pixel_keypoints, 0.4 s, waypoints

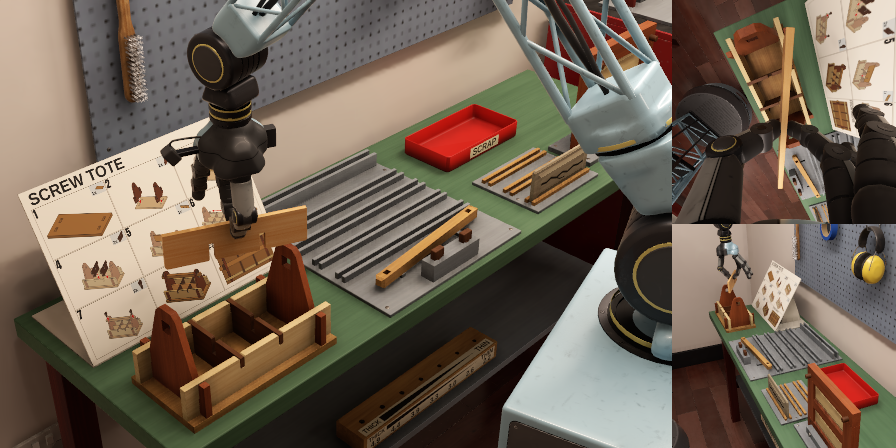R -152 -6 1503, -2 81 59, -37 -55 75, 1, tips 0 -14 175, 30 98 175, 0 10 177, -30 95 176. Camera 1043, 0 -84 -54

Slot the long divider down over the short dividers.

R392499532397597532394587529t500522488i500500500m500464479r500500500
